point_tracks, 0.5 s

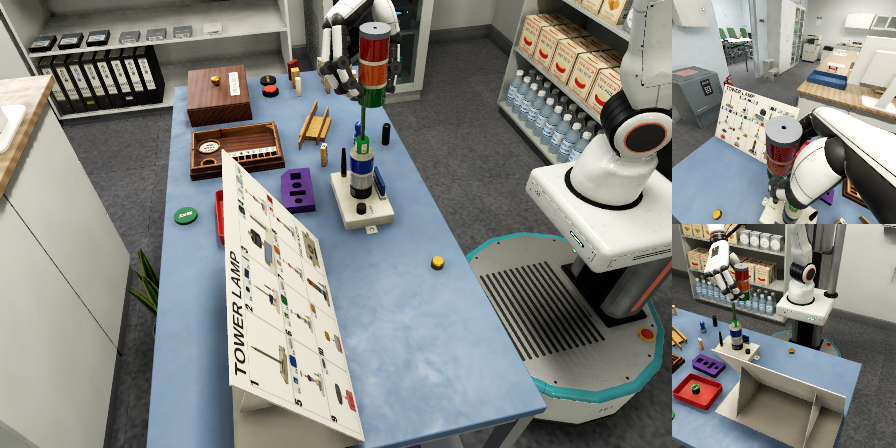R 59 -243 783, 20 93 30, -93 27 -24, 43, tips 20 31 177, 33 95 178, 9 96 178, -14 61 80, -31 59 72. Base. Camera 710, -2 -70 -71
0: (356.3, 11.2, 0.748)
1: (385.1, 81.1, 0.791)
2: (352.3, 88.3, 0.775)
3: (0.020, 0.031, 0.177)
4: (0.033, 0.095, 0.178)
5: (0.009, 0.096, 0.178)
6: (-0.014, 0.061, 0.080)
7: (-0.031, 0.059, 0.072)
base: (0.000, 0.000, 0.000)

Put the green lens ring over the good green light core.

0: (347.9, 5.6, 0.791)
1: (372.6, 72.7, 0.833)
2: (348.7, 78.0, 0.821)
3: (0.021, 0.041, 0.175)
4: (0.033, 0.091, 0.177)
5: (0.009, 0.090, 0.176)
6: (-0.014, 0.061, 0.079)
7: (-0.030, 0.059, 0.073)
